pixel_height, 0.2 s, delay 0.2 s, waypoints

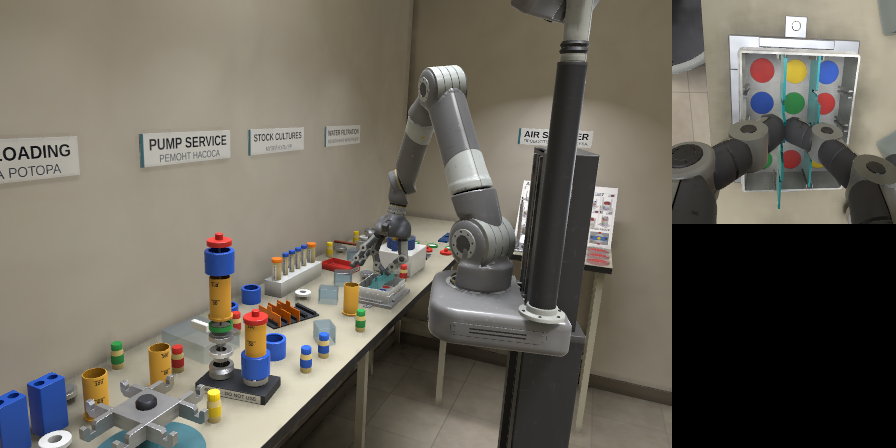R 172 493 1576, -15 98 -11, -89 -8 46, 0, tips 0 -11 175, 30 97 176, 0 8 177, -30 97 176. Base. Camera 595, 1 22 98, 100 -3 0

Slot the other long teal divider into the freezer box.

R384270094506500497501t500514494i500501500m500478489r500501500
